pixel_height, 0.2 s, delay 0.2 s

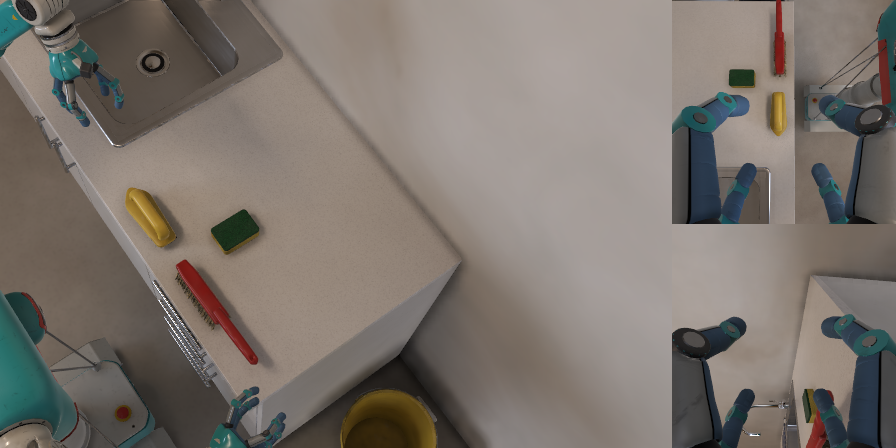R 20 1626 299, 69 6 72, -50 76 42, 85, tips 0 -49 123, 49 0 123, 0 49 123, -49 0 123. L -313 1341 790, 31 85 -42, -21 -37 -91, 80, tips 0 47 123, 46 0 123, 0 -46 123, -47 0 123. Camera 1775, 9 92 39, 100 -9 0

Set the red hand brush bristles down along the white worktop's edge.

done
